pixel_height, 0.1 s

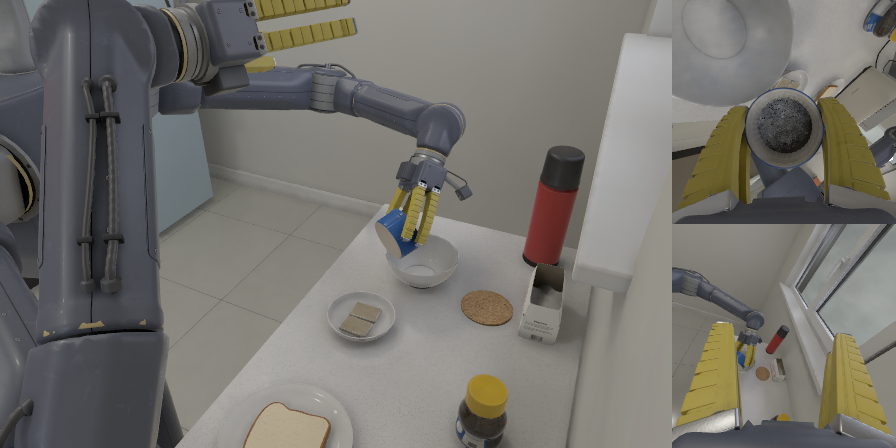R -37 127 593, 67 11 73, 71 -40 -59, 110. L 112 558 801, -36 74 -56, 30 -48 -83, 83. Camera 687, -1 54 84, 100 2 0

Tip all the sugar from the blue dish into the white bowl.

R305032560 L401238130495498509490
